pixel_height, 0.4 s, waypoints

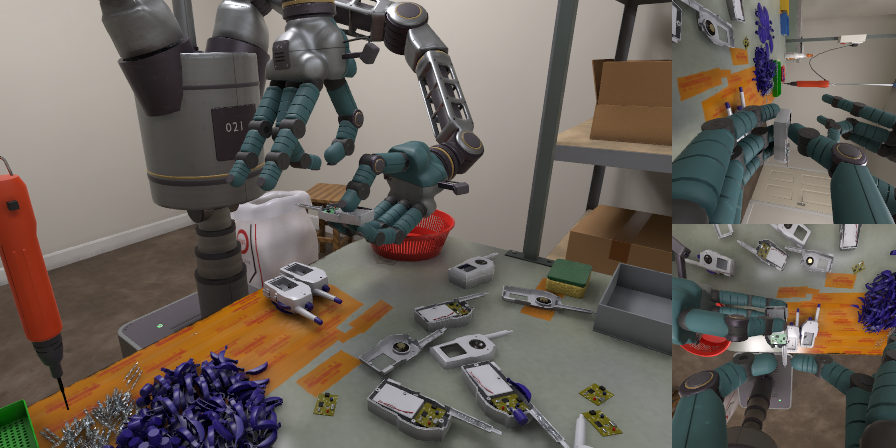R -25 168 744, 6 100 -2, -63 3 -78, 21, tips 0 -26 208, 37 164 207, 0 24 211, -37 161 210. L 26 253 736, -72 17 -67, -13 -99 -10, 2, tips 0 20 230, 37 -19 235, 0 -10 234, -37 -22 235. Camera 415, -1 35 94, 100 2 0

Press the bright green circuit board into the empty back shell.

R308142291500500499541t500478521i500500499m500519518r500504496 L372201165525499471498t500478489i500517493m500511495r500517494
